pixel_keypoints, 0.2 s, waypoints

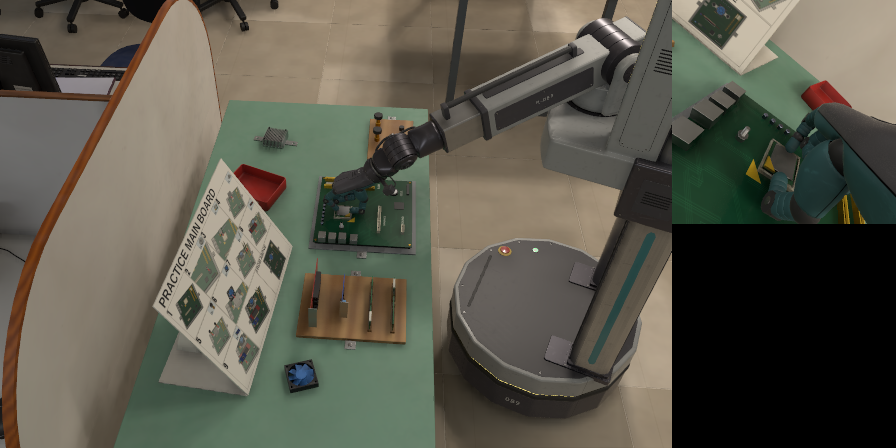R 21 -31 1739, -10 73 67, -99 -13 0, 9, tips 17 26 104, 17 69 105, 7 32 71, -8 28 65, -17 30 57. Base. Camera 1228, 0 -71 -71

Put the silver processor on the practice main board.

R512427501512483501504481501t499500499i500500501m500499501r500500501l501500500 B500499500
